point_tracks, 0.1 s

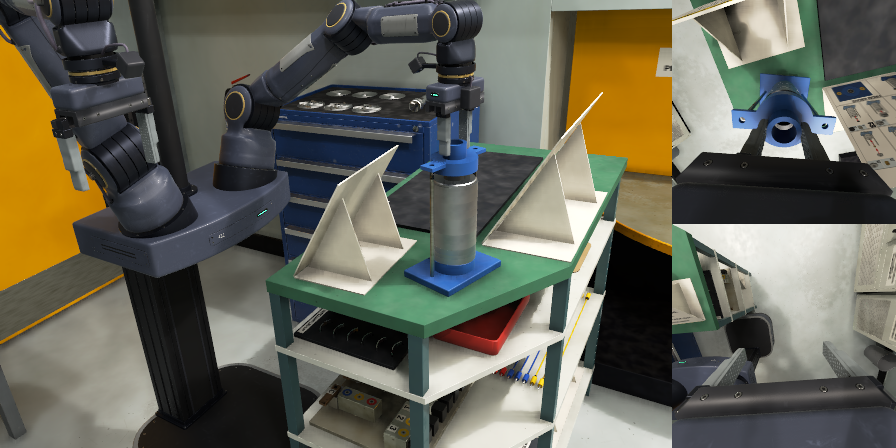R -305 -79 796, 7 91 42, -54 39 -75, 110. L 225 -149 1079, 7 91 42, 77 -32 56, 46. Base. Camera 1453, -7 -91 -42
0: (95.6, 79.4, 0.746)
1: (153.1, 152.5, 0.844)
2: (75.9, 181.6, 0.747)
10: (454.6, 80.5, 1.029)
11: (464.7, 140.4, 1.097)
12: (442.1, 148.7, 1.060)
base: (0.000, 0.000, 0.000)

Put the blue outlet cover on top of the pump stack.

0: (95.9, 79.5, 0.746)
1: (153.2, 152.7, 0.844)
2: (76.1, 181.7, 0.747)
10: (454.7, 88.1, 1.034)
11: (463.1, 147.9, 1.099)
12: (444.0, 155.1, 1.068)
